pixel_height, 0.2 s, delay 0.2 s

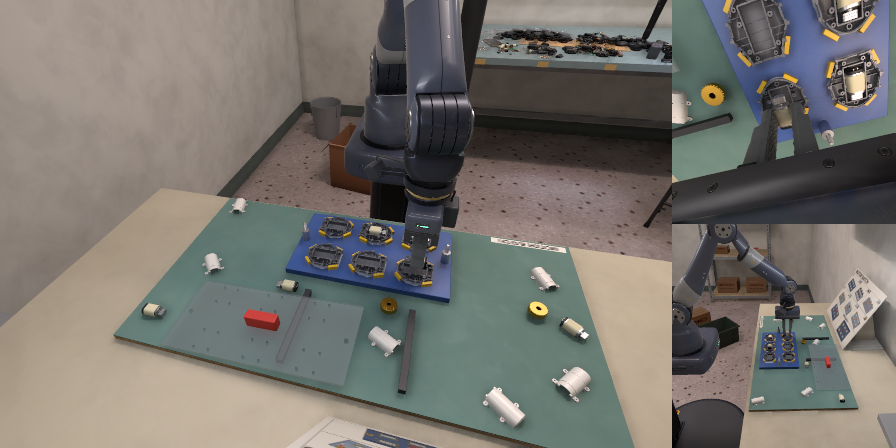R 122 411 418, 1 100 0, 27 0 96, 17. Base. Camera 476, -2 63 77, 100 3 0

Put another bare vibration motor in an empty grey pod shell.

R417257058500500500483 B500500500
